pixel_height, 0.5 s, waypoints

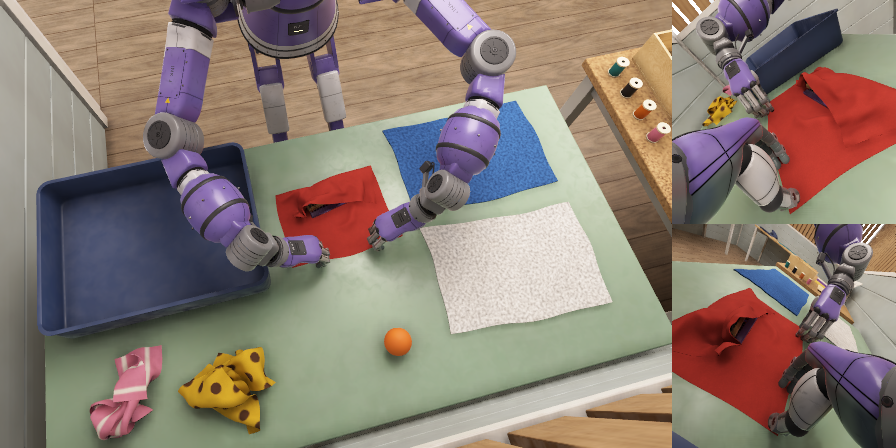R -68 1025 321, 0 100 0, 96 0 27, 37, tips 15 21 125, 21 72 125, 4 72 125, -13 73 122. L 132 1026 382, 0 100 0, 94 0 35, 36, tips 15 -21 125, 21 -72 125, 4 -72 125, -13 -73 122. Base. Camera 1040, 1 93 37, 100 -1 0

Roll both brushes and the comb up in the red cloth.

R306256010500500500482t500509500i500489500m500490500r500490500 L384234012500500500484t500492500i500509500m500508500r500510500 B500500500
